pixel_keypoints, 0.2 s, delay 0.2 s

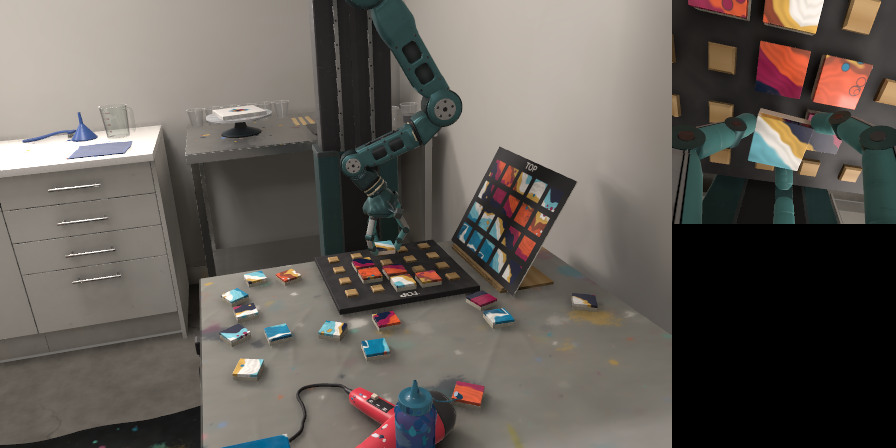R 127 58 1520, 6 93 36, -99 2 12, 58, tips 0 -37 152, 33 19 152, -32 19 152. Base. Camera 705, -6 -93 -37

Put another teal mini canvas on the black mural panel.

R547466505560527507537528503t500505499i492495498m507496498 B500500500
